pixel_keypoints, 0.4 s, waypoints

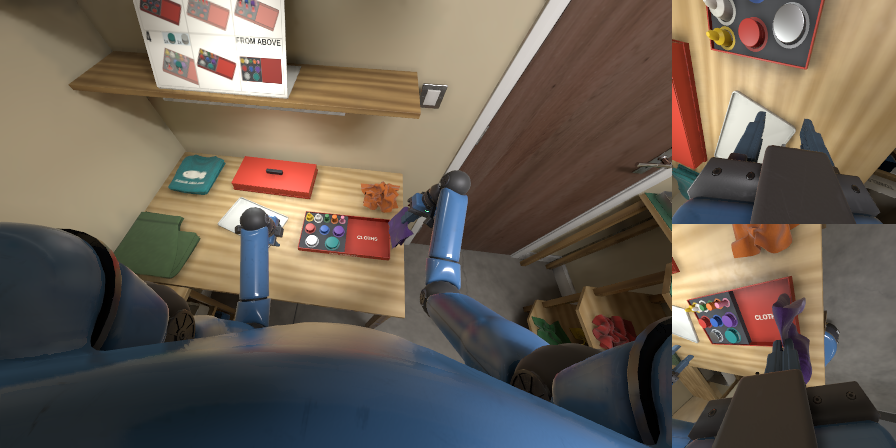R 254 -16 811, -36 43 83, 93 29 25, 3. L -226 48 858, 3 26 96, -13 96 -26, 51. Base. Camera 866, 0 -51 -86

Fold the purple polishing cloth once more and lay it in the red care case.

R608475518581498517584499514 L430506500439531500442504500 B500500500
